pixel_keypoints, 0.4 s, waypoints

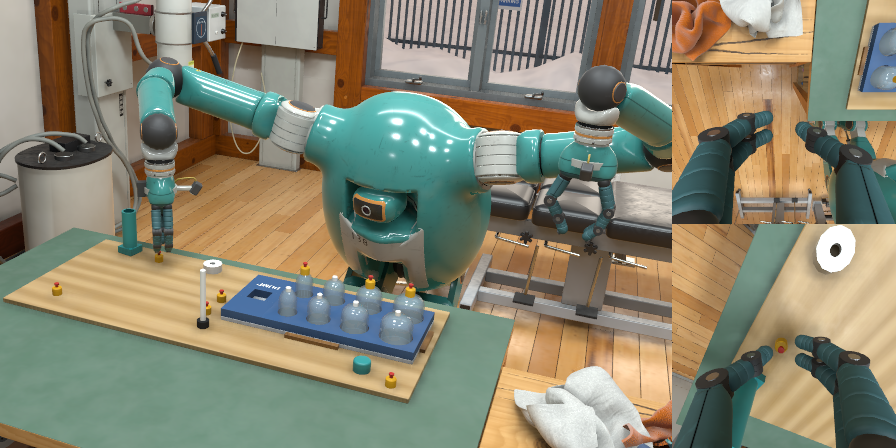R -362 36 1594, -5 93 36, 26 36 -90, 24, tips 0 -21 145, 12 20 147, -12 20 147. L 402 6 1282, -6 93 35, -92 -19 34, 24, tips 0 21 146, 12 -20 147, -12 -20 147. Base. Camera 690, 6 -93 -36

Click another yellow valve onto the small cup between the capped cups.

R322443502323518503324530503t500500500i500500500m500500500 L750401500723500500753509499t500500500i500500500m500500500
